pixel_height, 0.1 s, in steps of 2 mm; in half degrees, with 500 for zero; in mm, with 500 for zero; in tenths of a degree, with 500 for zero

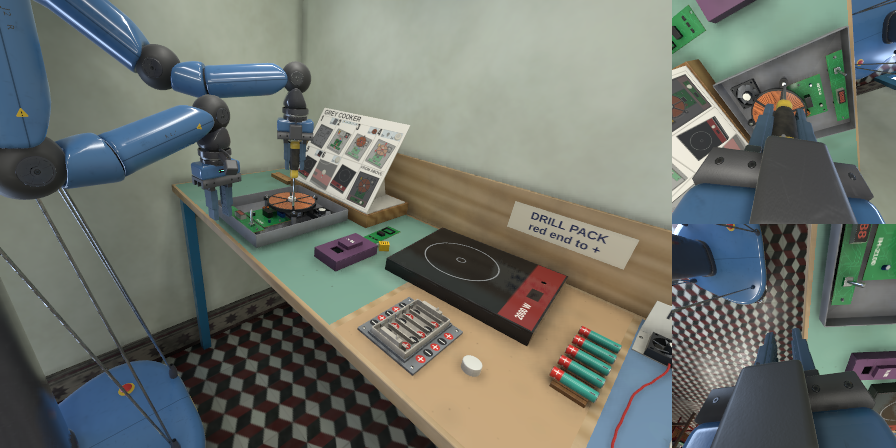R -253 323 708, 0 100 0, 66 0 76, 24. L -100 247 894, 0 100 0, -99 0 -15, 30. Base. Camera 1295, 3 43 90, 100 -7 0

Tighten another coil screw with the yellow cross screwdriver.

R220211486 L293164524500444500470 B500500500
